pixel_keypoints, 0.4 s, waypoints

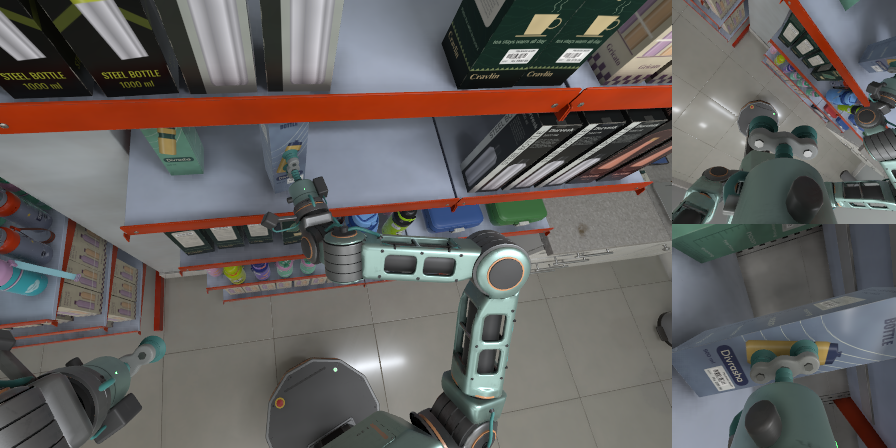R -95 -131 696, -37 -89 28, 12 -34 -93, 0. L -248 169 416, -8 6 99, 82 -57 10, 40. Camera 760, 13 -35 -93

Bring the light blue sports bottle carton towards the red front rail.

R451513474445434482444427482 L230773498
